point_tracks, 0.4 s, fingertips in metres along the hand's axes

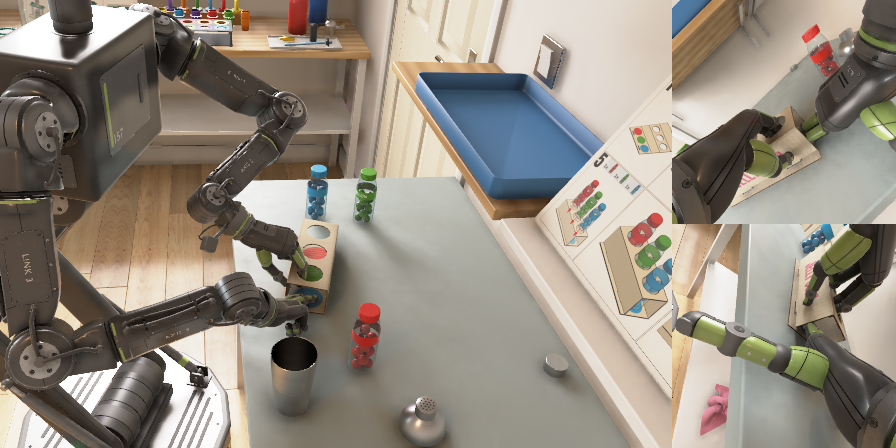R -94 233 1183, 19 86 47, 39 -50 77, 96, tips 123 4 33, 25 153 82, 2 162 89, -10 38 59, -28 36 54. L -94 112 1240, 23 81 54, -97 14 20, 6, tips 15 -40 123, 23 -69 124, 8 -54 125, -10 -43 56, -22 -42 51. Base. Camera 1610, 9 -82 -57
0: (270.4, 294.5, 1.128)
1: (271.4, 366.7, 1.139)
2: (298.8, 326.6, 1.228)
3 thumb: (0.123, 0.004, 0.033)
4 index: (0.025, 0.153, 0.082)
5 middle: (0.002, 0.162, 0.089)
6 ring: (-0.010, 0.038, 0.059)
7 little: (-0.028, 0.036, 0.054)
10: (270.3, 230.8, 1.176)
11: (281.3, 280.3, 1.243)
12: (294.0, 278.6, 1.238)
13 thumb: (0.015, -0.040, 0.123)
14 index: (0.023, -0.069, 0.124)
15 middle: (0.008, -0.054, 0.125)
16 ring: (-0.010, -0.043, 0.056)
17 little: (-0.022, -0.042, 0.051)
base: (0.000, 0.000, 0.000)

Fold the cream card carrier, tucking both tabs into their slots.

0: (270.7, 298.2, 1.139)
1: (268.9, 371.3, 1.139)
2: (296.1, 334.8, 1.235)
3 thumb: (0.122, 0.004, 0.033)
4 index: (0.035, 0.143, 0.095)
5 middle: (0.011, 0.152, 0.103)
7 little: (-0.027, 0.036, 0.054)
10: (270.8, 232.9, 1.179)
11: (283.8, 282.0, 1.245)
12: (293.3, 280.6, 1.241)
13 thumb: (0.018, -0.056, 0.117)
15 middle: (0.006, -0.043, 0.120)
17 little: (-0.021, -0.041, 0.052)
